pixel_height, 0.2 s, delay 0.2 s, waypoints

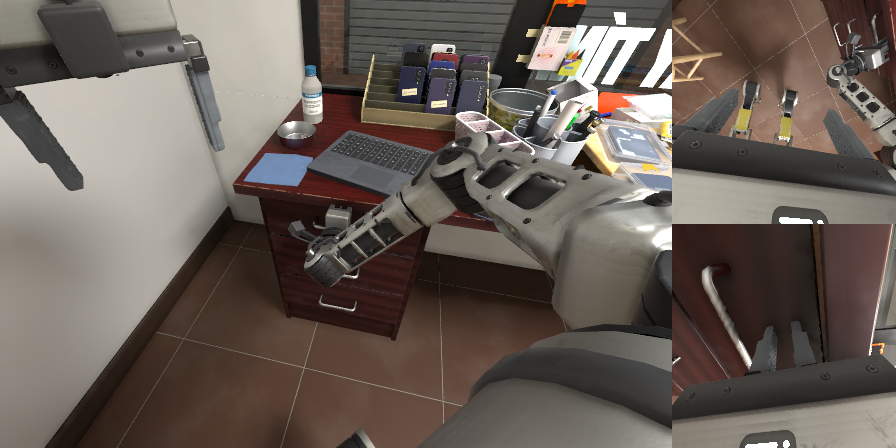R 25 473 535, 22 21 95, 4 -98 20, 20. L -172 140 239, 0 100 0, 85 0 53, 110. Camera 581, 0 69 72, 100 0 0

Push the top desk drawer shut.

R344216107499500500503 L148152441500500500500
